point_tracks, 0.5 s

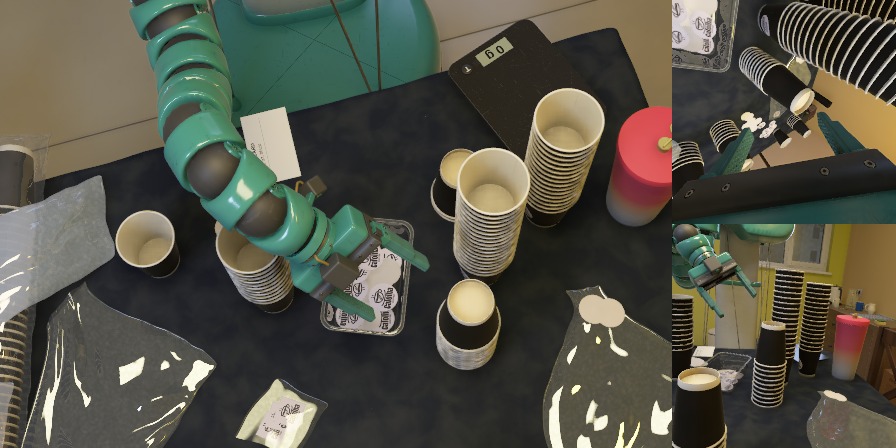R 69 78 1392, 74 45 50, 65 -66 -38, 89. Camera 1596, -8 -33 -94
0: (318.5, 243.1, 1.332)
1: (361.9, 312.8, 1.413)
2: (420.7, 257.1, 1.371)

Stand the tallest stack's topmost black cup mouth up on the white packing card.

0: (331.7, 201.9, 1.376)
1: (359.6, 301.4, 1.403)
2: (427.7, 248.2, 1.384)
